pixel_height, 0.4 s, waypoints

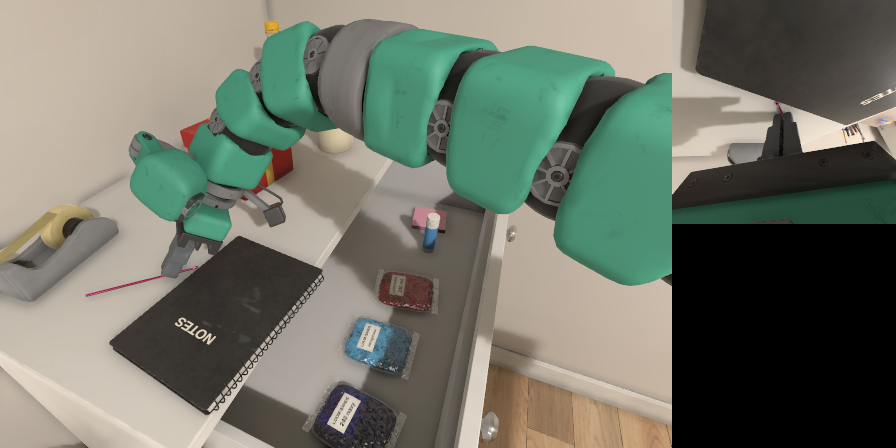R -226 339 349, -56 81 -20, 34 1 -94, 2. Camera 536, -1 62 79, 100 2 0

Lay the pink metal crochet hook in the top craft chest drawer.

R169262202500500500498
